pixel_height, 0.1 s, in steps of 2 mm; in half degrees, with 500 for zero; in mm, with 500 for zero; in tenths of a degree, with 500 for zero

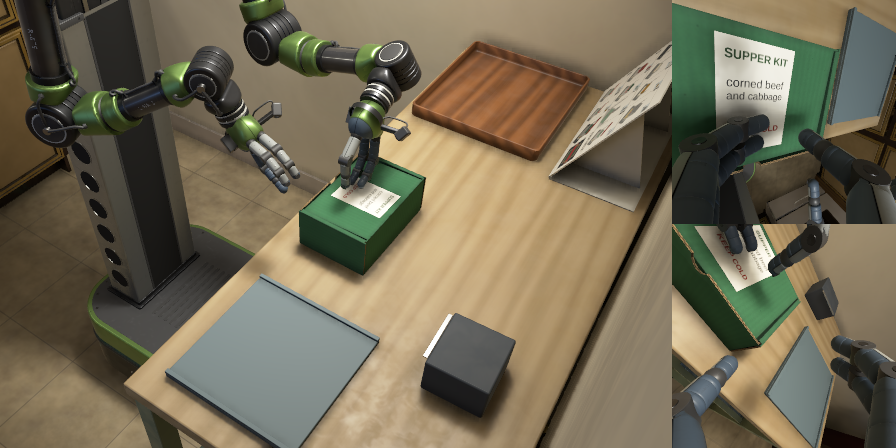R -75 819 936, 64 55 -53, 17 -78 -60, 90, tips 0 -54 145, 12 53 146, -12 53 146. L 52 842 970, -22 86 -45, -49 -50 -72, 30, tips 0 23 145, 12 -22 147, -12 -27 148. Base. Camera 1830, 2 70 71, 100 -3 0

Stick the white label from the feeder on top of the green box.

R270190508514515492501t500500500i500501500m500501500 L347182487500500500497t500500500i500500500m500504499 B500500500
